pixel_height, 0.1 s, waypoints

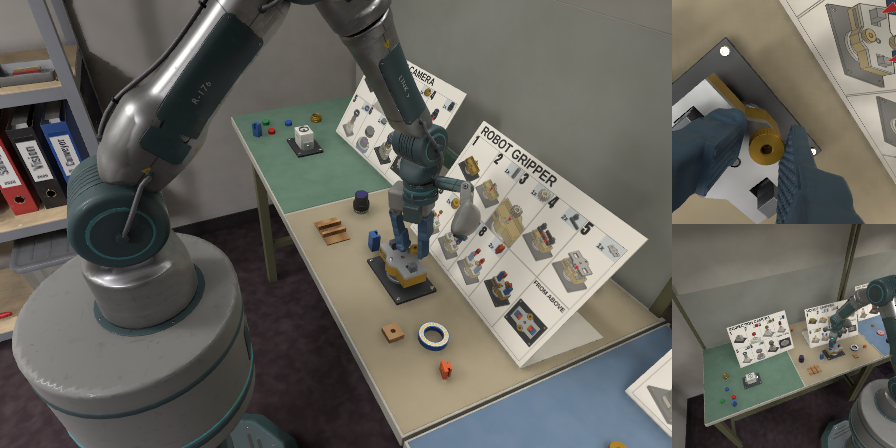R 176 632 686, 11 99 -7, 84 -13 -53, 27. Base. Camera 706, 0 63 77, 100 0 0

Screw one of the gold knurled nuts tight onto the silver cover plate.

R421247075500442499500
